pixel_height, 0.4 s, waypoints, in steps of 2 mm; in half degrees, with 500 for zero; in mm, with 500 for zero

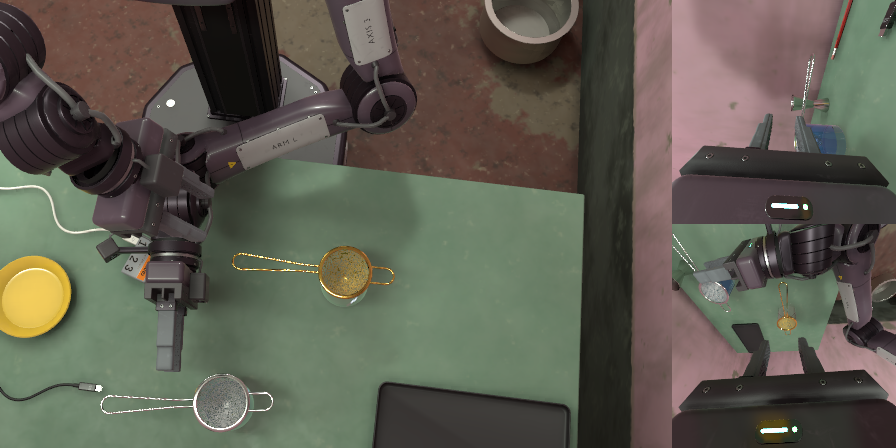R -150 768 242, 49 87 -10, 12 4 99, 41. L -207 934 94, 0 5 -100, 0 100 5, 32. Camera 1891, 1 96 28, 100 -1 0

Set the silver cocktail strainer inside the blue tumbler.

R196212561 L161343501500500500500
